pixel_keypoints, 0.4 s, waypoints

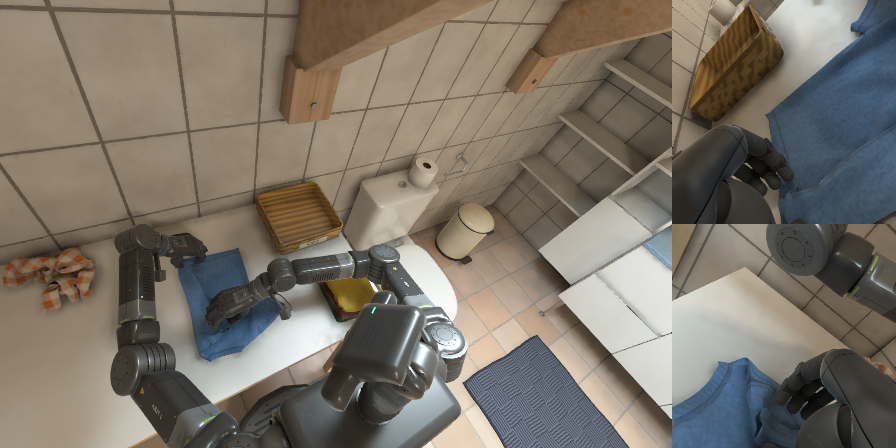R -314 279 937, -49 65 58, -75 2 -66, 36, tips 15 21 124, 21 72 125, 4 72 125, -12 73 122, -28 75 109. L -451 119 1026, -26 51 82, -83 32 -46, 36, tips 15 -21 124, 21 -72 125, 4 -73 125, -12 -73 122, -28 -75 109. Base. Camera 994, 23 -60 -76

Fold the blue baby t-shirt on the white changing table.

R383622470399638492383649515t500500500i500500500m500500500r500500500l500500500 L349520477344555479365542482t500500500i500500500m500500500r500500500l500500500 B500500500
